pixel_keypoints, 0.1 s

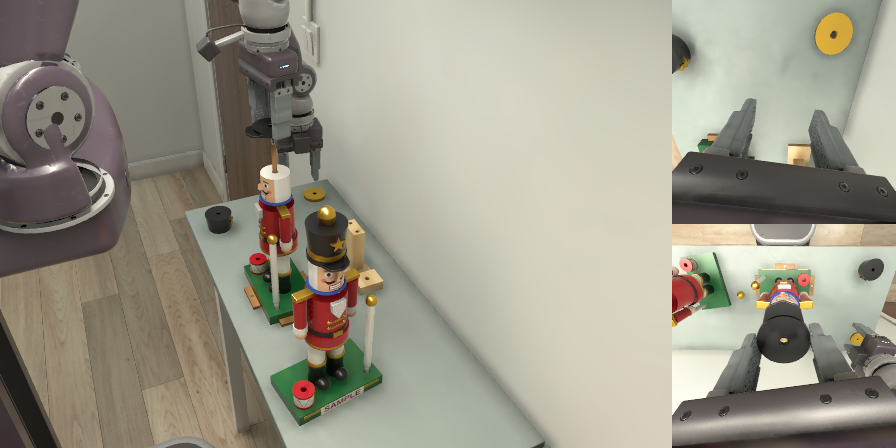R -103 -160 927, -2 81 59, -58 -49 65, 54. L -80 -105 1261, -1 80 60, 96 -15 23, 60. Base. Camera 780, 1 -81 -59

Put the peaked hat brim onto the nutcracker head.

R432241505447364507425340503 L461351500
